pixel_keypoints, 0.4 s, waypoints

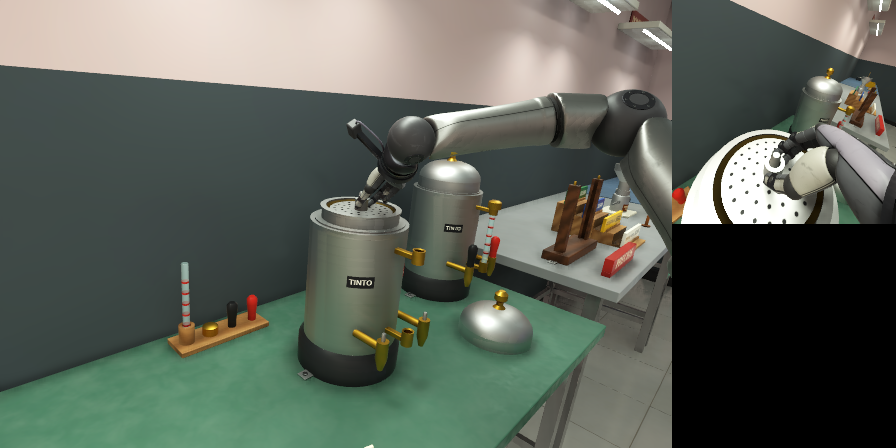R 53 -44 806, -56 64 53, 51 -23 83, 19, tips 12 22 105, 20 54 106, 5 54 105, -9 36 46. Base. Camera 525, 7 -95 -29

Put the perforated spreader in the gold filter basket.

R568400502524470509530466494t501509498i499494499m500496499r500500500 B500500500
